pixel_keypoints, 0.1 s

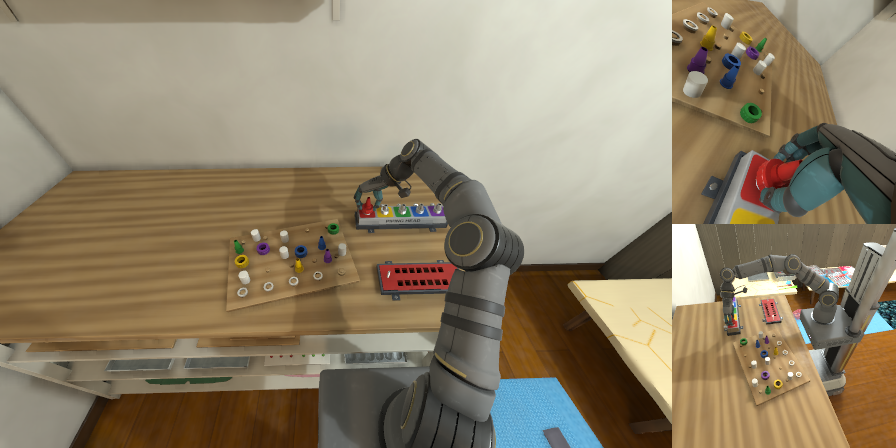R 98 -54 774, 0 70 72, -96 -20 20, 27, tips 13 19 104, 20 59 105, 5 57 105. Base. Camera 584, 0 -70 -72

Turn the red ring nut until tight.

R534424499534477494527469504t502518495i499491497m500491497 B500500500
